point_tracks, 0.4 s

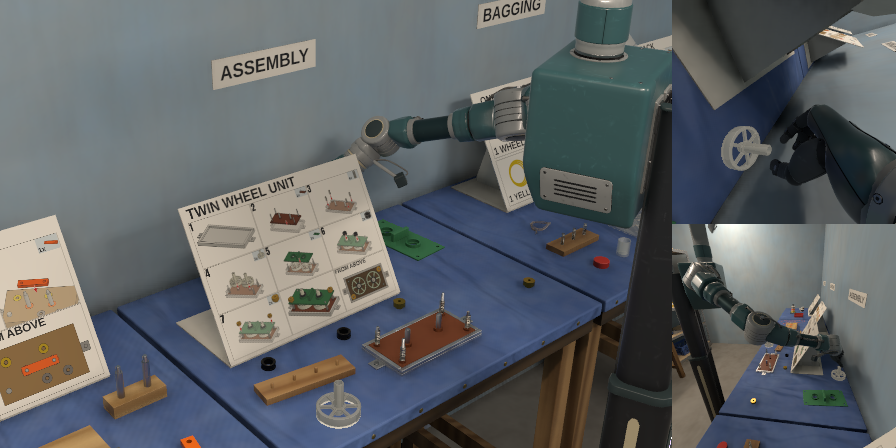R -42 -30 2050, -43 59 69, -64 34 -69, 15, tips 15 25 125, 15 68 126, 7 43 74, -9 40 66, -21 39 59. Base. Camera 980, 1 -89 -45
0: (339.4, 176.4, 1.967)
1: (321.3, 207.1, 2.062)
2: (310.8, 212.3, 2.038)
3: (0.015, 0.025, 0.125)
4: (0.015, 0.068, 0.126)
5: (0.007, 0.043, 0.074)
6: (-0.009, 0.040, 0.066)
7: (-0.021, 0.039, 0.059)
base: (0.000, 0.000, 0.000)

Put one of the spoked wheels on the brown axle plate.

0: (339.9, 179.8, 1.971)
1: (321.9, 210.3, 2.066)
2: (311.4, 215.6, 2.041)
6: (-0.010, 0.040, 0.066)
